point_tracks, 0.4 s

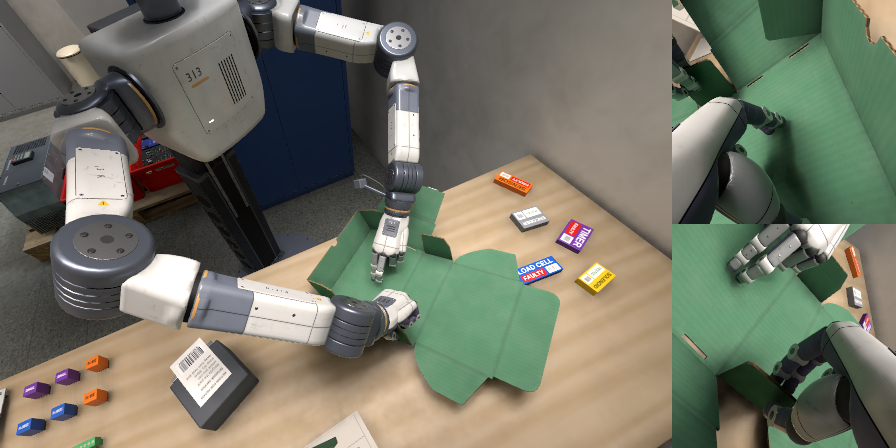R 126 215 645, 38 71 59, 46 -70 55, 12, tips 15 31 124, 24 57 125, 6 59 125, -10 40 67, -22 39 60. L 124 91 810, 12 63 77, 38 -74 55, 96, tips 15 12 123, 24 -105 125, 6 -107 125, -10 -40 66, -21 -39 60. Base. Camera 726, -11 -60 -79
0: (378.7, 293.5, 0.575)
1: (393.1, 333.9, 0.637)
2: (398.5, 320.5, 0.654)
3: (0.015, 0.031, 0.124)
4: (0.024, 0.057, 0.125)
5: (0.006, 0.059, 0.125)
6: (-0.010, 0.040, 0.067)
7: (-0.022, 0.039, 0.060)
10: (382.8, 229.9, 0.718)
11: (389.2, 240.9, 0.842)
12: (375.9, 276.9, 0.778)
13: (0.015, 0.012, 0.123)
14: (0.024, -0.105, 0.125)
15: (0.006, -0.107, 0.125)
16: (-0.010, -0.040, 0.066)
17: (-0.021, -0.039, 0.060)
base: (0.000, 0.000, 0.000)

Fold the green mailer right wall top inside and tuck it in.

0: (380.0, 295.5, 0.575)
1: (395.2, 333.0, 0.640)
2: (398.6, 324.5, 0.651)
3: (0.015, 0.038, 0.124)
4: (0.024, 0.050, 0.126)
5: (0.006, 0.052, 0.125)
7: (-0.021, 0.039, 0.060)
10: (382.9, 234.8, 0.728)
11: (389.1, 243.7, 0.853)
12: (376.1, 279.9, 0.792)
13: (0.014, 0.008, 0.124)
15: (0.003, -0.111, 0.125)
16: (-0.010, -0.041, 0.066)
17: (-0.021, -0.039, 0.059)
